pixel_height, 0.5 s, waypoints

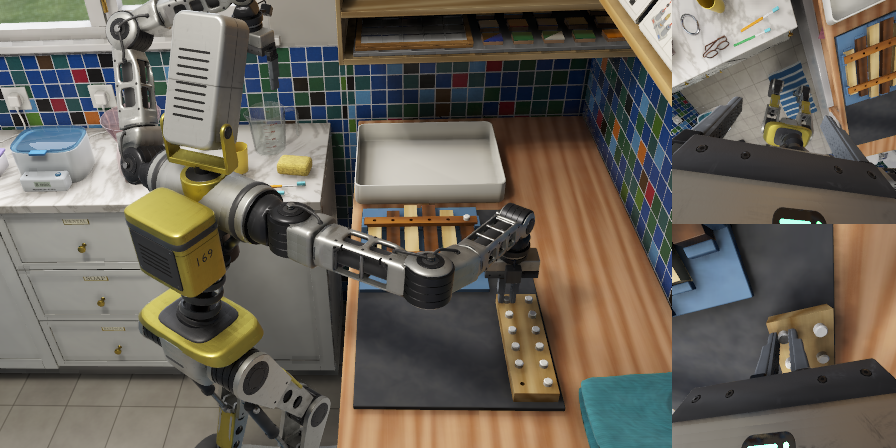R 315 1080 1139, 0 100 0, 100 0 -6, 14. L -228 705 1515, 0 100 0, 79 0 -62, 110. Base. Camera 1132, -3 60 80, 100 6 0

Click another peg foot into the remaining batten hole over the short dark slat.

R506269121500500500486 B500500500
